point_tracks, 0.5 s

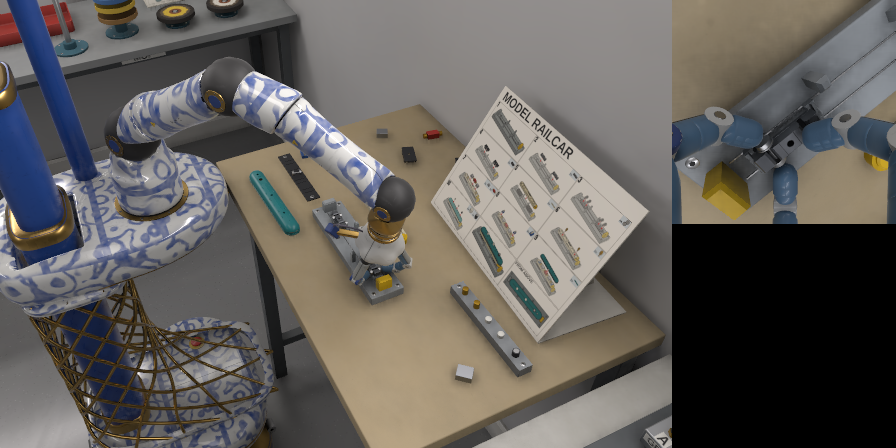R 72 86 1276, -8 50 86, 63 -64 43, 31, tips 0 -24 133, 19 11 131, -20 13 133. Base. Camera 950, -3 -74 -67
0: (380.3, 237.1, 1.172)
1: (363.7, 275.2, 1.265)
2: (379.5, 257.8, 1.287)
3: (0.000, -0.024, 0.133)
4: (0.019, 0.011, 0.131)
5: (-0.020, 0.013, 0.133)
base: (0.000, 0.000, 0.000)

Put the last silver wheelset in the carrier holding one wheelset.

0: (379.5, 229.3, 1.163)
1: (362.3, 268.7, 1.255)
2: (379.2, 250.3, 1.278)
3: (0.000, -0.025, 0.132)
4: (0.022, 0.013, 0.132)
5: (-0.023, 0.013, 0.132)
